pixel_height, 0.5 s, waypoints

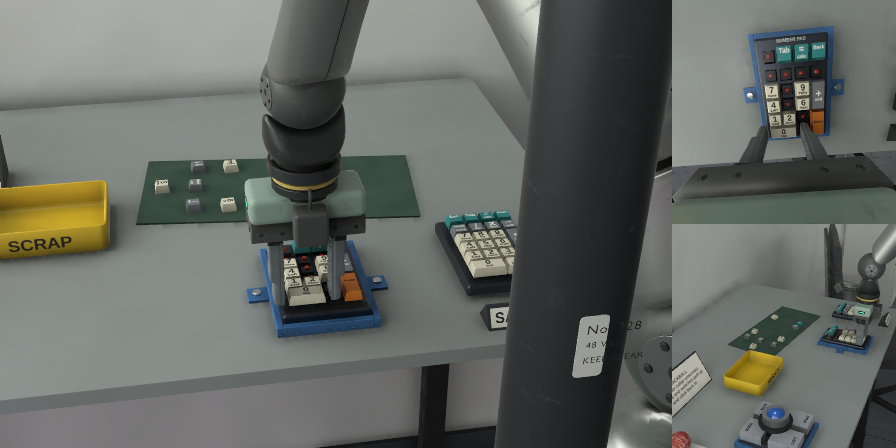R -29 606 888, 0 100 2, 98 0 18, 46. Camera 647, 0 51 86, 100 0 0

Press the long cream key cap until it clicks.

R305278051500500500495
